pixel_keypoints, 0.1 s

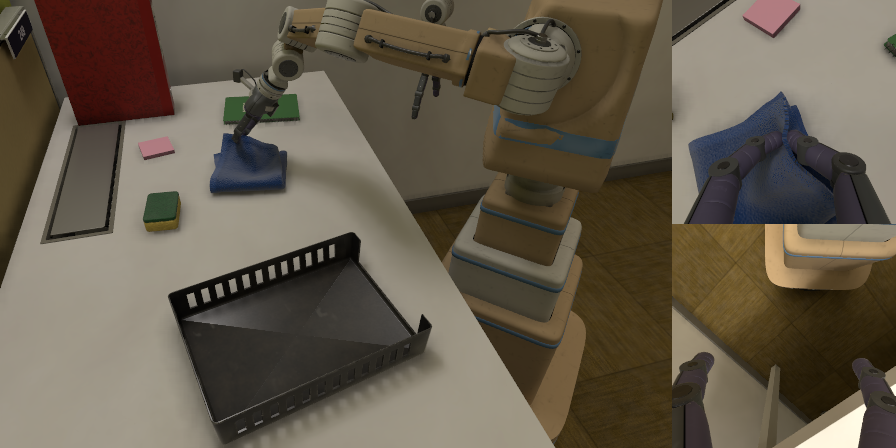R 238 -322 1332, 0 77 64, -50 55 -67, 126, tips 0 -74 146, 0 74 147. L -226 -206 1187, -54 57 62, 36 -51 78, 0, tips 0 9 147, 0 -7 147. Camera 672, 0 -77 -64

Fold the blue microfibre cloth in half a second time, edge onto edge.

R594251500598302500577334500i500500500 L430313501411364503406369503t500470481i500540471
